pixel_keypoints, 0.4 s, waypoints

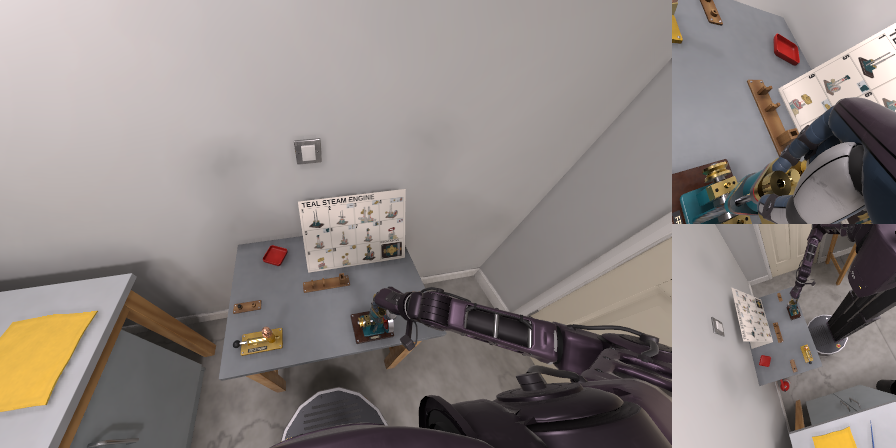R 128 249 627, 0 67 75, -71 -52 47, 8, tips 11 25 104, 14 54 105, 5 37 53, -8 34 49, -19 35 44. Base. Camera 829, 0 -66 -75

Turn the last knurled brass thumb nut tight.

R552602502551631510538629494t501498500i500501500m500500504r500500503l500499502 B500500500
